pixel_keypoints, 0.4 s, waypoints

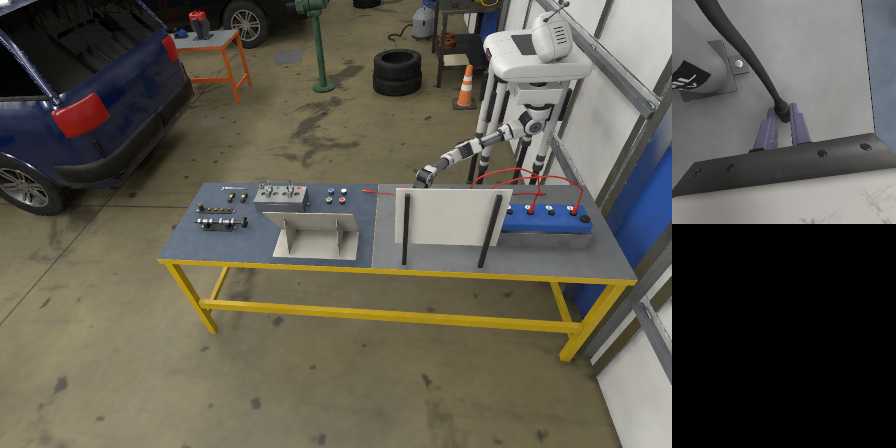R 383 -41 1896, -24 87 43, -97 -25 -4, 17. Base. Camera 1356, -10 -71 -69

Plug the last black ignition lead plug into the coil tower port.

R580454496575486496571484496
